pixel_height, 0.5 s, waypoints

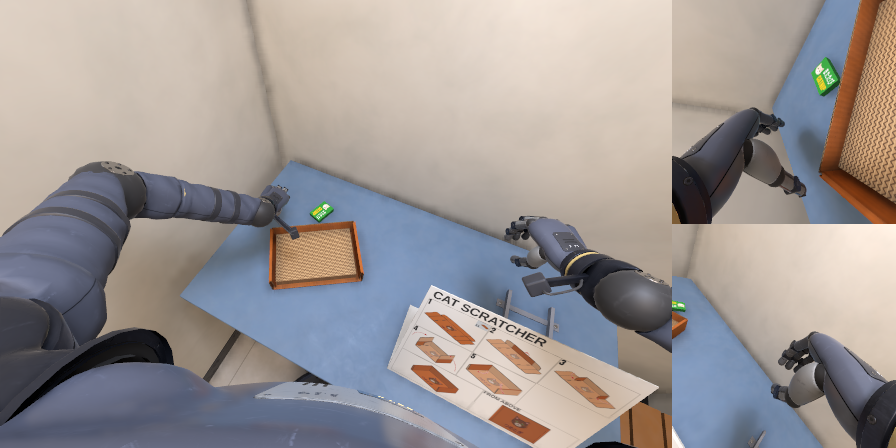R 360 504 268, 0 96 29, 2 -29 96, 31, tips 14 24 124, 21 69 125, 4 70 125, -13 70 122, -27 73 110. L -198 748 531, -38 89 24, -48 3 -87, 96, tips 15 9 124, 21 -102 126, 4 -103 125, -13 -103 122, -28 -102 104. Base. Head 12 57. Camera 849, 0 84 54, 100 0 0

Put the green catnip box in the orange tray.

R515247345500500500501t500500500i500500500m500499500r500500500l500500500 L274209102500500500499t500500500i500499500m500500500r500500500l500500500 B500500374
